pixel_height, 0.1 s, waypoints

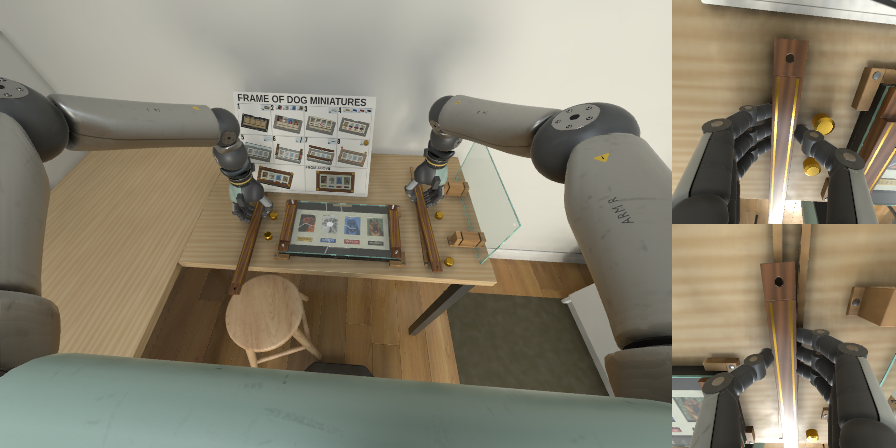R 273 619 539, -1 100 -2, 100 1 1, 22, tips 0 -19 144, 23 20 146, 0 20 146, -23 19 146. L -246 624 479, 1 100 0, 100 -1 -6, 21, tips 0 19 144, 23 -20 146, 0 -20 146, -23 -20 146. Base. Head 4 54. Camera 646, 0 82 58, 100 0 0

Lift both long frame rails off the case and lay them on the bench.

R419198022501500500486t500531484i500481493m500481493r500479492 L256214017500500500486t500468482i500520492m500519493r500521492 B500500500 E495498
